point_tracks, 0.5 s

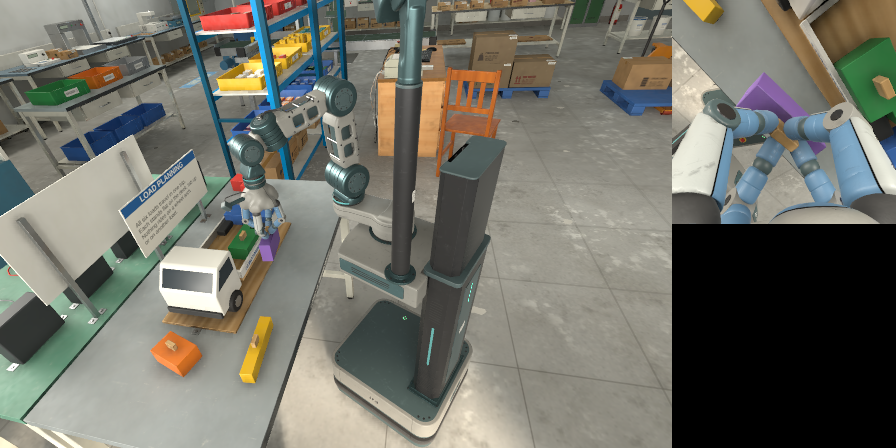R -208 18 1037, 8 80 60, 6 -60 79, 23, tips 0 -21 155, 13 0 152, 0 21 156, -12 0 152. Base. Camera 848, -8 -79 -61
0: (257.6, 195.3, 0.965)
1: (264.4, 233.4, 1.020)
2: (267.6, 224.6, 1.054)
3: (0.000, -0.021, 0.155)
4: (0.013, 0.000, 0.152)
5: (0.000, 0.021, 0.156)
6: (-0.012, 0.000, 0.152)
base: (0.000, 0.000, 0.000)

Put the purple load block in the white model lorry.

0: (238.6, 170.5, 1.025)
1: (250.0, 205.5, 1.088)
2: (245.9, 201.9, 1.107)
3: (0.000, -0.001, 0.144)
4: (-0.006, 0.000, 0.140)
5: (0.000, -0.010, 0.136)
6: (0.007, 0.000, 0.139)
